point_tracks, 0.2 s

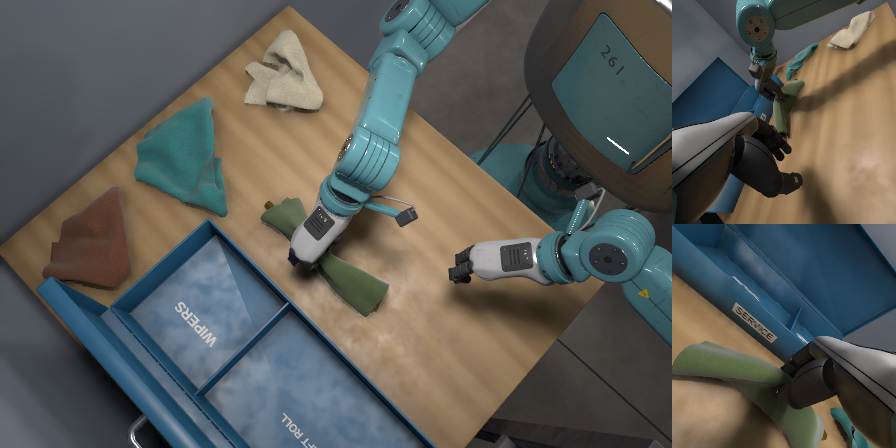R -28 47 899, 0 28 96, -76 63 -18, 0, tips 15 40 124, 21 55 126, 4 55 124. L 217 69 837, -1 30 95, 100 -1 1, 31, tips 15 -24 124, 21 -70 125, 4 -70 125. Base. Camera 1773, 1 -29 -96
0: (314.8, 232.6, 0.784)
1: (322.3, 248.6, 0.901)
2: (312.7, 256.5, 0.898)
3: (0.015, 0.040, 0.124)
4: (0.021, 0.055, 0.126)
5: (0.004, 0.055, 0.124)
10: (505.0, 249.3, 0.723)
11: (498.0, 269.4, 0.838)
12: (463.8, 269.8, 0.837)
13: (0.015, -0.024, 0.124)
14: (0.021, -0.070, 0.125)
15: (0.004, -0.070, 0.125)
base: (0.000, 0.000, 0.000)

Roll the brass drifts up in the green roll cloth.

0: (314.9, 232.1, 0.782)
1: (322.4, 248.2, 0.899)
2: (312.8, 256.2, 0.895)
3: (0.016, 0.054, 0.118)
4: (0.020, 0.044, 0.121)
5: (0.004, 0.051, 0.123)
10: (505.2, 249.1, 0.723)
11: (498.3, 269.3, 0.838)
12: (463.9, 269.7, 0.837)
